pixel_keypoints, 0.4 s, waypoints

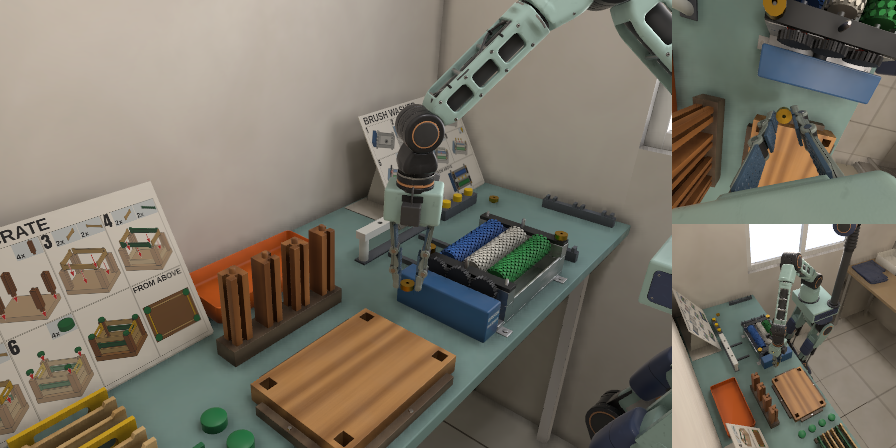R 132 96 1025, -1 89 45, 97 11 -21, 26. Base. Camera 654, 0 -89 -45

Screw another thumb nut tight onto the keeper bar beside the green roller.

R586467488575556485586557493 B500500500
